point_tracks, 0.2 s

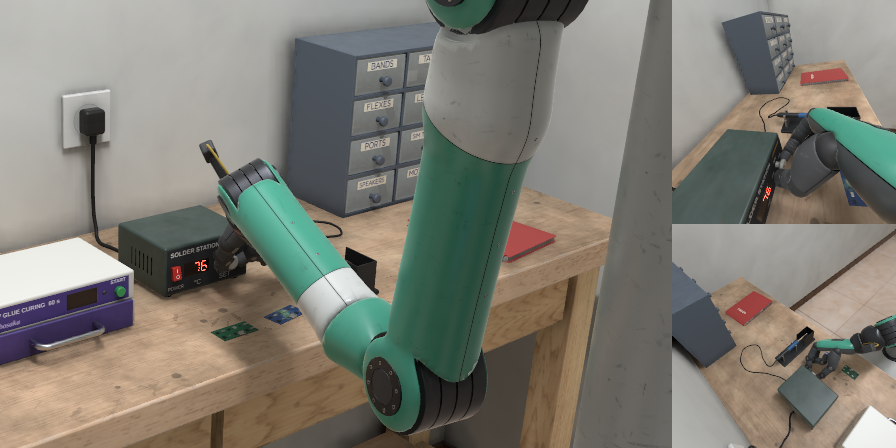R -148 53 1622, -54 52 66, 72 -12 68, 5, tips 22 41 153, 24 78 154, 9 56 78. Camera 685, 7 -93 -36
0: (274.8, 216.1, 1.543)
1: (226.0, 261.0, 1.613)
2: (239.7, 258.6, 1.631)
3: (0.022, 0.041, 0.153)
4: (0.024, 0.078, 0.154)
5: (0.009, 0.056, 0.078)

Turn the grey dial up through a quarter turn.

0: (283.4, 215.9, 1.554)
1: (228.3, 260.0, 1.615)
2: (238.7, 260.1, 1.629)
3: (0.022, 0.050, 0.150)
4: (0.025, 0.069, 0.152)
